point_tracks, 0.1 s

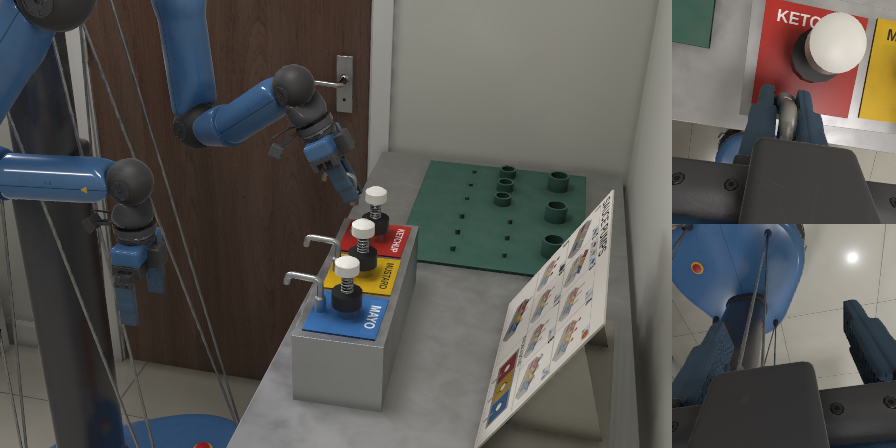R -327 131 1524, -1 88 47, -25 45 -86, 94. L 28 -58 1648, 46 83 32, -24 46 -86, 17. Base. Camera 925, 1 -88 -47
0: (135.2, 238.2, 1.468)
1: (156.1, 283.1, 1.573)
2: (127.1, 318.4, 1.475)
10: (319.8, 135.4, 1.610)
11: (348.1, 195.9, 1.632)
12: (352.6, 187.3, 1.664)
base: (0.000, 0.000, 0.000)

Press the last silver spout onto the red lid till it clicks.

0: (135.3, 238.4, 1.468)
1: (156.2, 283.3, 1.573)
2: (127.2, 318.5, 1.475)
10: (318.1, 139.2, 1.590)
11: (347.6, 198.6, 1.619)
12: (350.1, 193.8, 1.636)
